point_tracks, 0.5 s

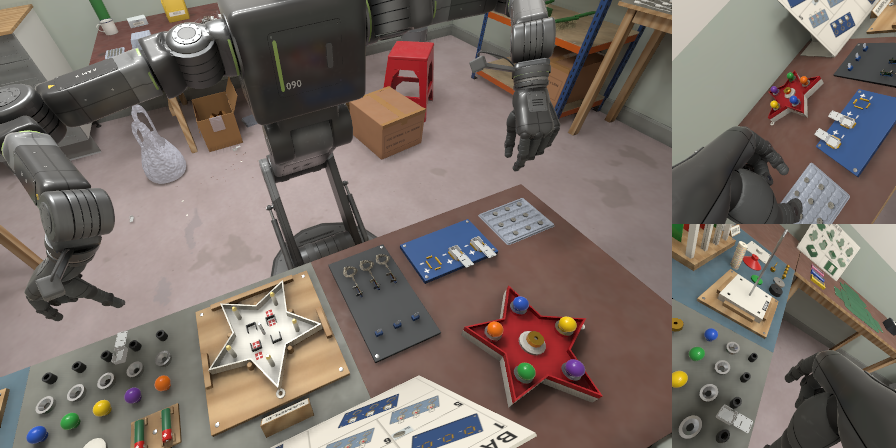R -441 149 596, 8 67 73, -98 20 -8, 63, tips 15 -9 124, 15 96 126, 6 44 74, -10 40 66, -21 39 60. L 375 -139 720, 8 67 74, -3 -74 68, 17, tips 15 -24 124, 15 -70 126, 6 -43 74, -10 -40 66, -21 -39 60. Base. Camera 1420, -8 -67 -74
0: (33.4, 268.9, 0.508)
1: (108.0, 302.9, 0.600)
2: (58.8, 313.5, 0.593)
3: (0.015, -0.009, 0.124)
4: (0.015, 0.096, 0.126)
5: (0.006, 0.044, 0.074)
6: (-0.010, 0.040, 0.066)
7: (-0.021, 0.039, 0.060)
10: (531.8, 105.0, 0.632)
11: (508.9, 152.3, 0.733)
12: (515.5, 162.9, 0.708)
13: (0.015, -0.024, 0.124)
14: (0.015, -0.070, 0.126)
15: (0.006, -0.043, 0.074)
16: (-0.010, -0.040, 0.066)
17: (-0.021, -0.039, 0.060)
base: (0.000, 0.000, 0.000)

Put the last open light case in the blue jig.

0: (60.5, 290.0, 0.552)
1: (119.0, 320.2, 0.643)
2: (87.7, 327.1, 0.638)
3: (0.015, 0.009, 0.125)
4: (0.015, 0.074, 0.126)
5: (0.007, 0.043, 0.074)
10: (532.0, 105.1, 0.632)
11: (508.9, 152.5, 0.732)
12: (515.5, 163.0, 0.708)
17: (-0.022, -0.039, 0.059)
